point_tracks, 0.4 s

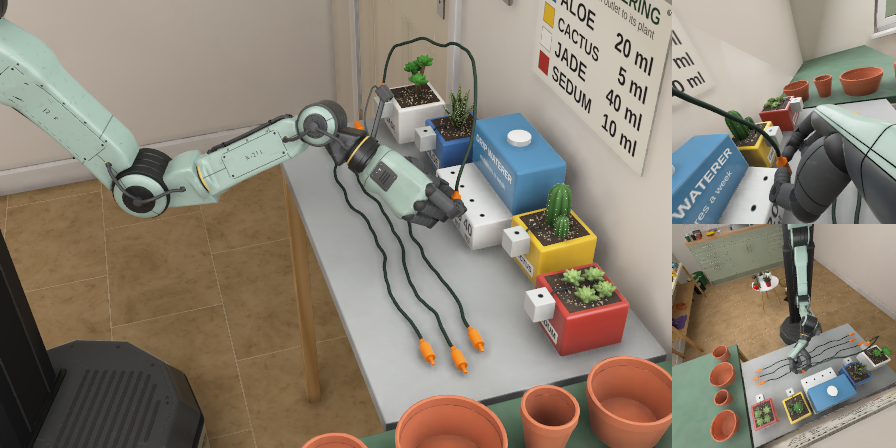R 202 -32 1365, 81 34 49, 23 57 -79, 3, tips 23 39 129, 25 69 131, 8 54 75, -14 52 67. Camera 907, -5 -79 -61
0: (401.5, 177.0, 1.307)
1: (454.8, 199.8, 1.374)
2: (459.6, 207.5, 1.356)
3: (0.023, 0.039, 0.129)
4: (0.025, 0.069, 0.131)
5: (0.008, 0.054, 0.075)
6: (-0.014, 0.052, 0.067)

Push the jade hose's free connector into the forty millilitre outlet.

0: (417.1, 175.5, 1.312)
1: (470.3, 197.9, 1.378)
2: (474.7, 204.6, 1.362)
3: (0.025, 0.051, 0.123)
4: (0.026, 0.058, 0.125)
5: (0.008, 0.055, 0.075)
